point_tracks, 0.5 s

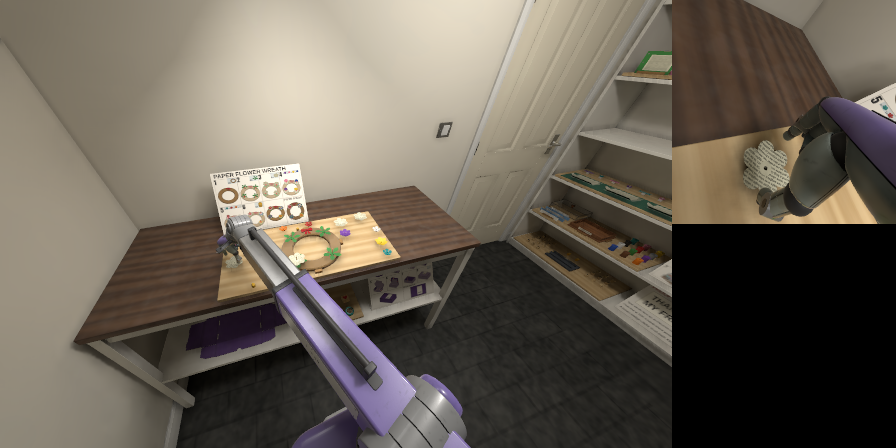R -425 133 913, 0 78 62, -85 -33 42, 39, tips 15 8 122, 15 87 123, 6 36 87, -8 32 78, -18 32 70. Base. Camera 735, 0 -78 -62
0: (221.4, 233.5, 0.838)
1: (235.4, 258.6, 0.901)
2: (226.0, 252.9, 0.925)
3: (0.015, 0.008, 0.122)
4: (0.015, 0.087, 0.123)
5: (0.006, 0.036, 0.087)
6: (-0.008, 0.032, 0.078)
7: (-0.018, 0.032, 0.070)
base: (0.000, 0.000, 0.000)

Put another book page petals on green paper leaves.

0: (223.7, 238.6, 0.854)
1: (237.2, 262.9, 0.917)
2: (227.9, 257.2, 0.941)
7: (-0.018, 0.033, 0.071)
